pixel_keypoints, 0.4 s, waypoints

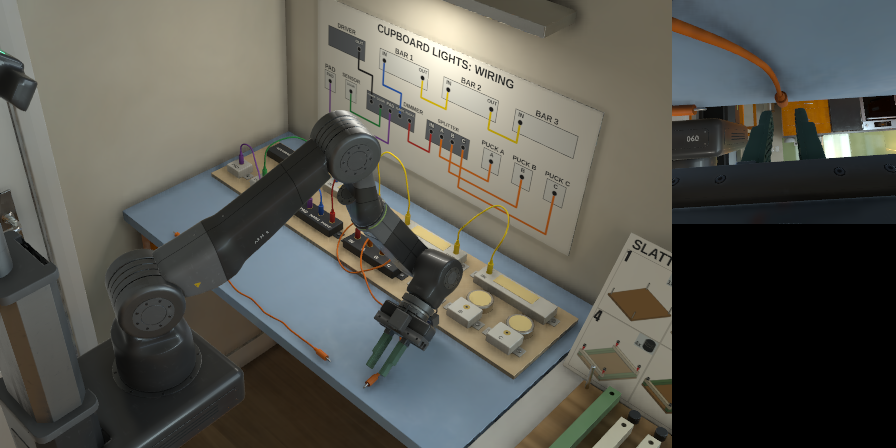R 84 279 1595, -55 82 -15, 75 41 -51, 21. Camera 1233, 1 -79 -61

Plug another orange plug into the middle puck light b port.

R570647503529715503545731503
